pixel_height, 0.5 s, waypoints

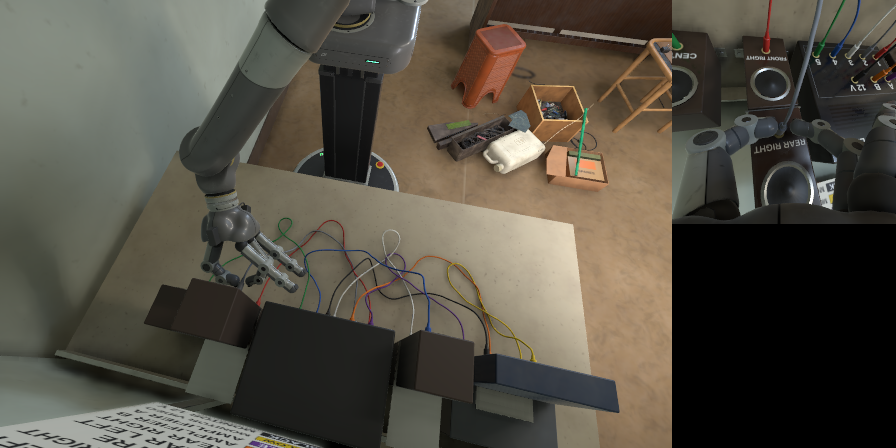R -201 661 174, 12 71 -70, 98 -21 -4, 14, tips 0 -20 158, 30 123 158, 0 18 160, -30 122 159. Base. Camera 863, 0 90 43, 100 0 0

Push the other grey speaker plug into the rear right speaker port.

R243283201500500500491t500505500i500502498m500495500r500502498 B500500500
